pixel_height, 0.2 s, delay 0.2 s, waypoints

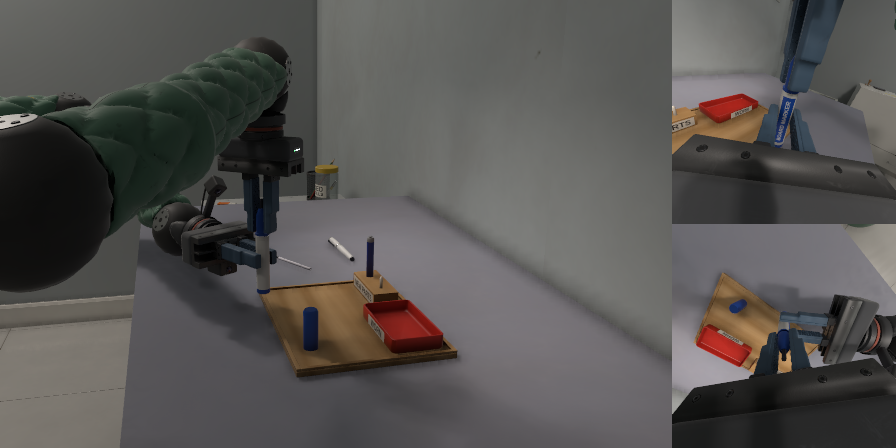R -102 248 924, 0 100 -2, -91 1 42, 16. L -104 300 926, 71 0 -70, -70 -1 -71, 18. Camera 411, 0 26 97, 100 -1 0

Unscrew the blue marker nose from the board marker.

R261222162500508500509 L260257111501500500482
